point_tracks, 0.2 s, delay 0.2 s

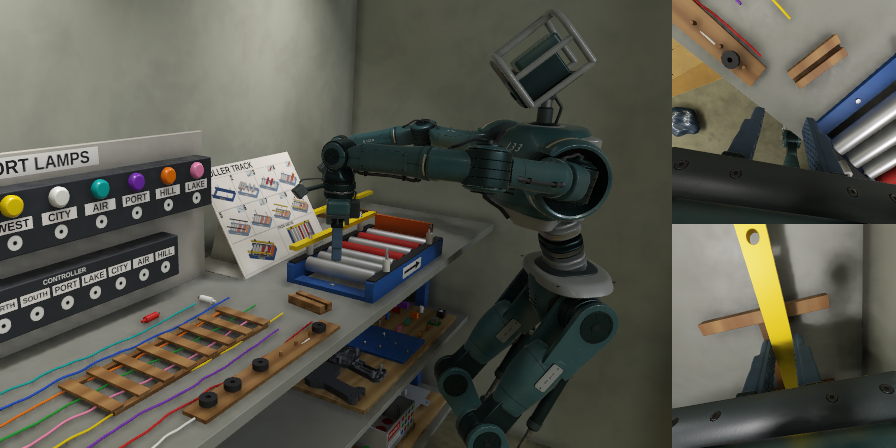R 4 -77 2112, -4 96 26, -86 -17 48, 21. L 1 58 1266, -4 96 27, 2 -27 96, 44. Base. Camera 1365, 4 -96 -27
0: (337.7, 168.4, 2.080)
1: (341.2, 202.3, 2.102)
2: (331.3, 200.6, 2.121)
10: (337.7, 195.4, 1.234)
11: (335.9, 245.3, 1.297)
12: (335.4, 254.6, 1.236)
base: (0.000, 0.000, 0.000)

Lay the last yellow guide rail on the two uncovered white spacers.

0: (341.8, 147.5, 2.022)
1: (344.0, 182.4, 2.047)
2: (336.7, 181.3, 2.061)
10: (337.9, 195.3, 1.234)
11: (336.0, 245.2, 1.297)
12: (335.5, 254.5, 1.235)
